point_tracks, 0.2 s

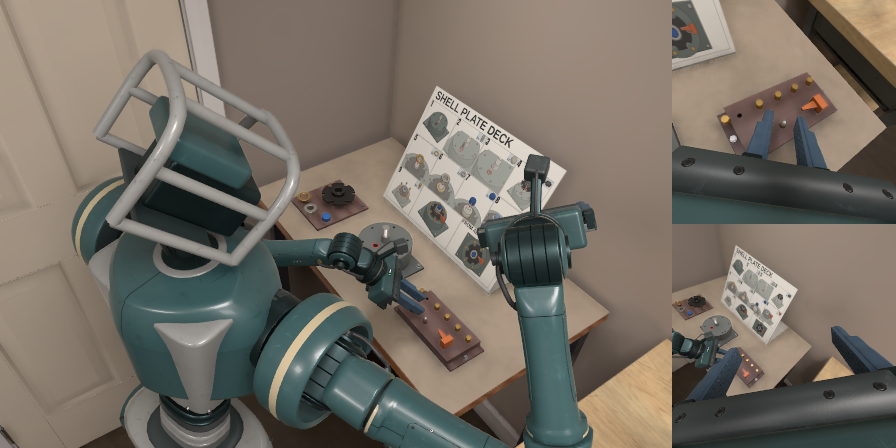R 276 -7 787, 33 -19 93, 91 -19 -36, 110. L 177 169 1222, 76 55 35, -16 67 -72, 26. Base. Camera 1037, -1 -73 -68
0: (533.6, 236.2, 0.676)
1: (486.8, 226.8, 0.810)
2: (584.3, 208.5, 0.763)
10: (376.2, 272.8, 1.180)
11: (416.6, 310.0, 1.205)
12: (417.8, 293.6, 1.238)
base: (0.000, 0.000, 0.000)

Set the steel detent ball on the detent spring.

0: (533.5, 236.2, 0.676)
1: (486.7, 226.8, 0.810)
2: (584.2, 208.5, 0.763)
10: (378.2, 275.5, 1.182)
11: (418.4, 312.9, 1.206)
12: (419.7, 296.4, 1.239)
